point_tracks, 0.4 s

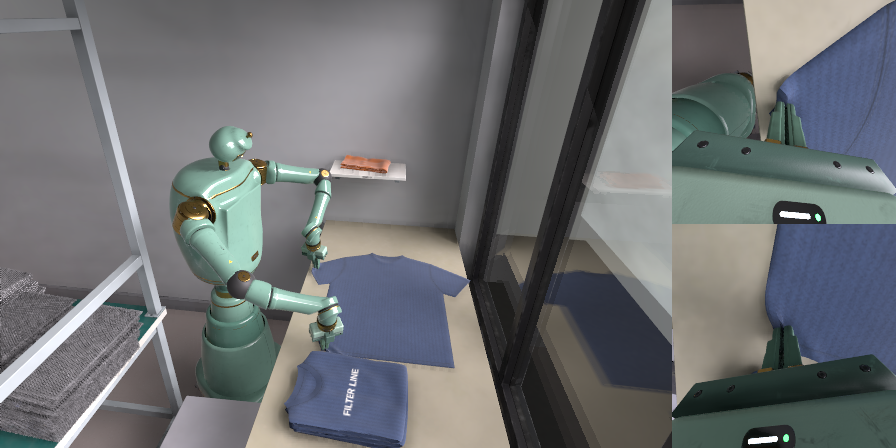R -41 437 1440, -7 77 63, 94 -16 30, 3. L -92 198 1892, 8 78 63, 92 19 -35, 2. Base. Camera 1877, 1 -88 -47
0: (325.5, 323.8, 1.364)
1: (320.6, 344.8, 1.437)
2: (326.6, 343.2, 1.444)
10: (312.8, 245.9, 1.817)
11: (317.8, 265.1, 1.888)
12: (313.6, 264.1, 1.896)
base: (0.000, 0.000, 0.000)

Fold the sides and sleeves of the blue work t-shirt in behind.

0: (325.5, 323.9, 1.364)
1: (320.1, 345.0, 1.437)
2: (326.9, 343.2, 1.445)
10: (313.2, 246.0, 1.817)
11: (318.3, 265.3, 1.888)
12: (313.6, 264.2, 1.896)
